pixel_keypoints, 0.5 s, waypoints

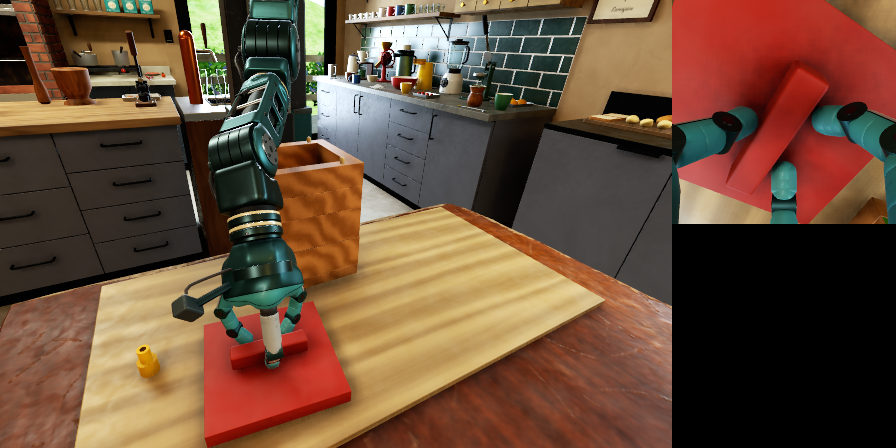R -91 156 441, -3 87 48, -34 -46 82, 42, tips 0 -29 152, 26 15 152, -25 14 153. Base. Camera 400, 3 -88 -48

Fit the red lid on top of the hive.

R425566502433683539430664466t500520493i478486490m523487489 B500500500
